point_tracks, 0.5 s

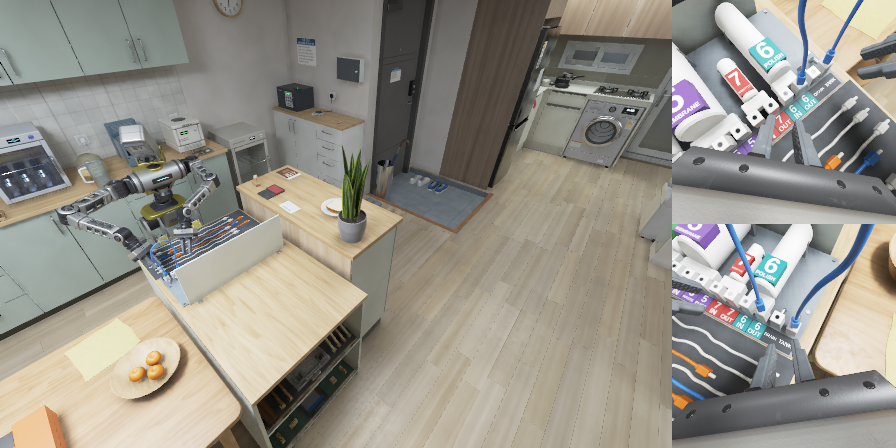R -916 207 1509, 58 74 34, -8 47 -88, 21. L -805 145 1598, 7 100 1, -99 6 12, 25. Base. Camera 1151, 0 -80 -60
0: (136.4, 246.9, 1.468)
1: (157.8, 261.3, 1.526)
2: (153.0, 266.0, 1.491)
10: (184.5, 227.8, 1.597)
11: (182.2, 250.1, 1.601)
12: (189.9, 249.7, 1.595)
base: (0.000, 0.000, 0.000)

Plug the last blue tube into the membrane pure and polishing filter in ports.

0: (142.6, 239.4, 1.485)
1: (158.5, 256.1, 1.556)
2: (155.1, 260.4, 1.516)
10: (199.2, 216.1, 1.650)
11: (200.6, 236.3, 1.691)
12: (207.0, 236.4, 1.678)
